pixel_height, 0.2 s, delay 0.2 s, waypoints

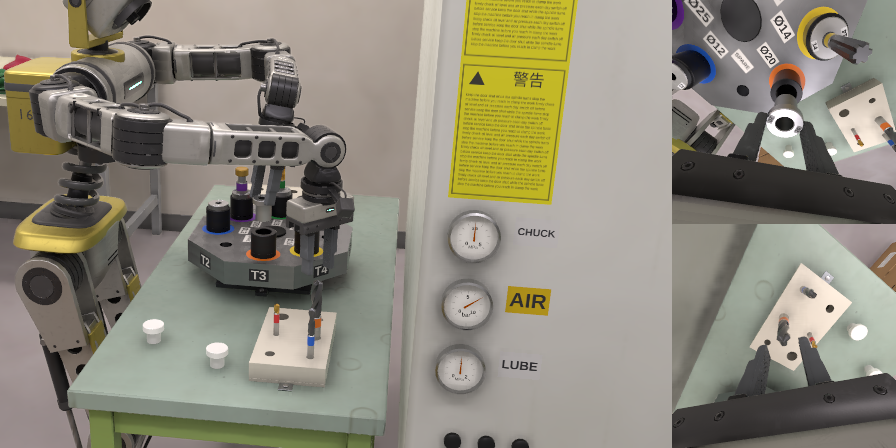R -4 587 1336, 0 100 0, -75 0 -66, 36. L -119 555 1587, -16 98 -12, 60 0 -80, 42. Base. Camera 767, 2 36 93, 100 -5 0

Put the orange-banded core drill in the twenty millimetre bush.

R316272162500500500501 L262202194501500499490 B500500500
